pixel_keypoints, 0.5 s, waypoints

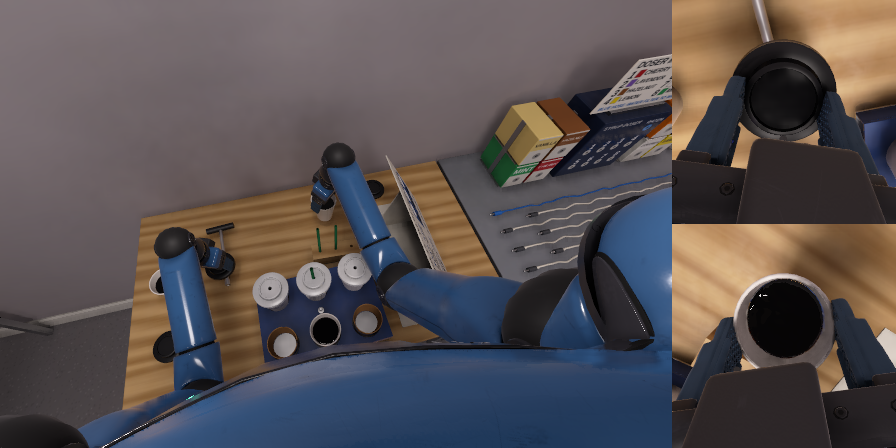R -38 -75 886, -19 35 92, 59 -71 39, 71. L -337 114 831, 1 31 95, 99 12 -5, 58. Base. Head -14 60. Camera 884, 0 -50 -87

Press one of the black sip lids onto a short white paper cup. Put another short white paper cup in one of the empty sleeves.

R494434500479475502494448498 L380559460410573465385568466 B500500500
